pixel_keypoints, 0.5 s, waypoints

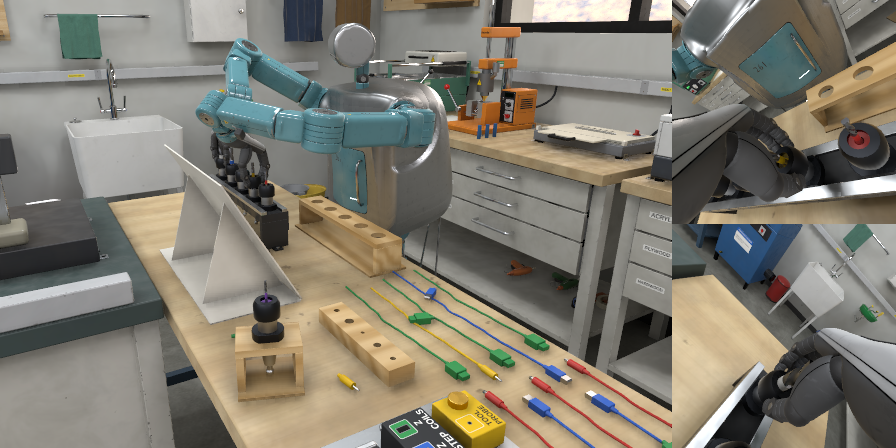R -343 -192 1640, -1 94 33, -56 -28 78, 33, tips 15 23 124, 24 71 125, 6 70 125. L -217 -117 1431, 0 94 34, -59 27 -76, 33, tips 15 -24 124, 24 -70 125, 6 -72 126. Base. Camera 521, 0 -94 -34

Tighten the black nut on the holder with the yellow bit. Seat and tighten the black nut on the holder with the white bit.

R383345500392406499381402500t499496500i500504500m500504500 L414365500410437496423429504t501504500i500497500m500497500 B500501500
